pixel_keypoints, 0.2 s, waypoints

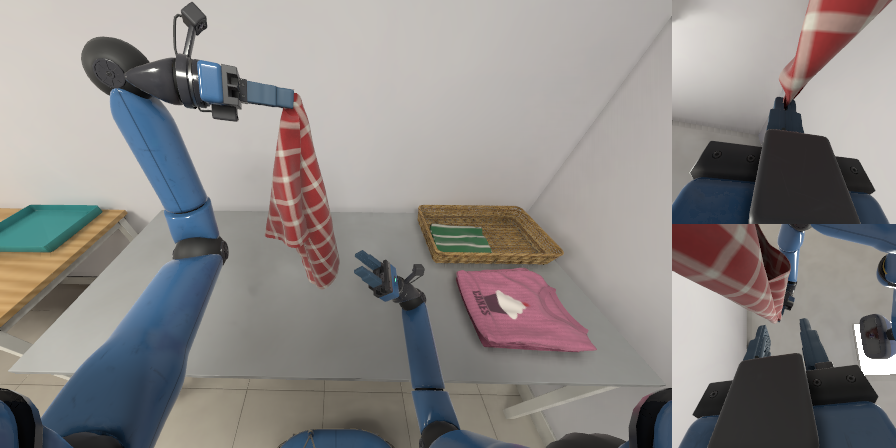R 65 101 576, -72 -56 -40, -10 66 -74, 42. L -86 -215 385, 94 -2 33, -32 -38 87, 3. Base. Head 0 42. Camera 1601, 0 -74 -67

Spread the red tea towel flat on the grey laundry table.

R541590505514545494514575493 L371293500449313495450311506 B500500500 E500501
